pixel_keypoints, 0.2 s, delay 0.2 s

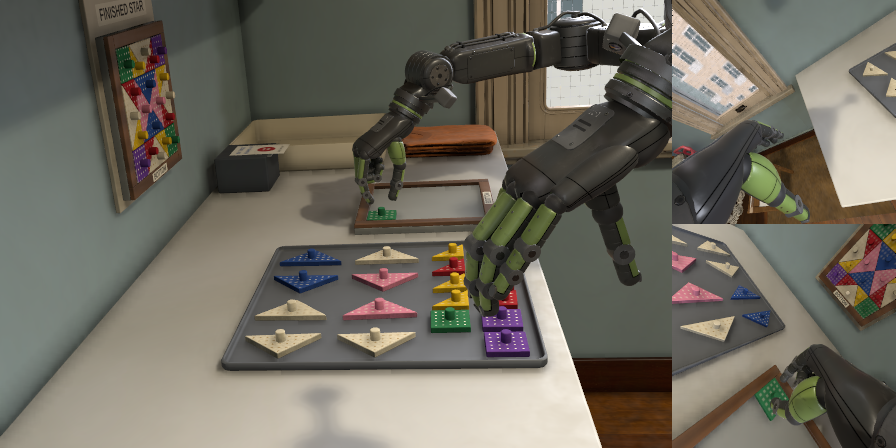R 77 -50 1341, 7 94 33, -94 17 -28, 14, tips 15 26 125, 15 67 125, 7 44 73, -10 39 65, -22 39 59. L 168 43 600, 8 94 33, 99 -11 8, 96, tips 15 12 123, 21 -106 124, 4 -106 125, -13 -107 122, -28 -104 102. Base. Camera 1223, -8 -94 -33

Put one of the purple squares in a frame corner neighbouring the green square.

R556359432567466436552471433t500499500i500500500m500500500r500501501l501500500 L719353500
